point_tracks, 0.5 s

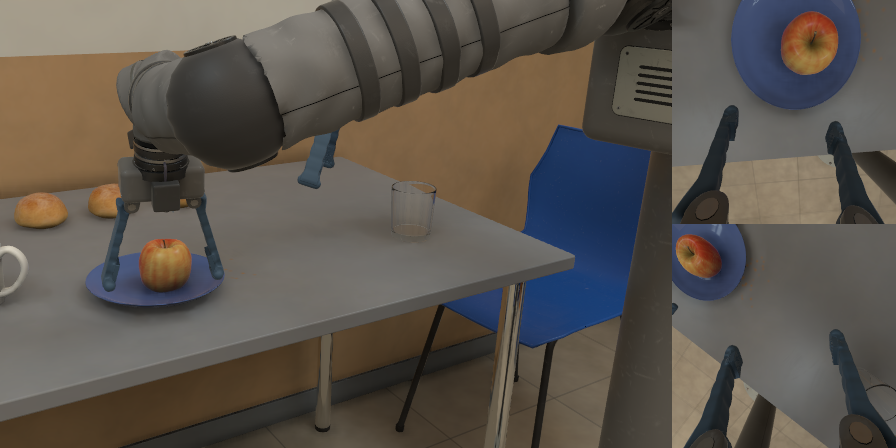R -29 -87 1212, -27 91 32, 15 -29 95, 124. L -227 65 1012, -9 87 48, 94 -9 33, 124. Camera 479, 4 -94 -33
0: (337.5, 94.9, 1.173)
1: (308.5, 178.8, 1.144)
2: (324.1, 158.4, 1.280)
10: (160.8, 190.9, 0.955)
11: (216.8, 266.6, 1.036)
12: (105.8, 278.2, 0.989)

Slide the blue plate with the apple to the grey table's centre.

0: (348.8, 86.6, 1.189)
1: (327.2, 171.3, 1.161)
2: (344.2, 151.4, 1.296)
10: (162.3, 195.2, 0.959)
11: (217.4, 270.3, 1.040)
12: (106.9, 281.5, 0.993)
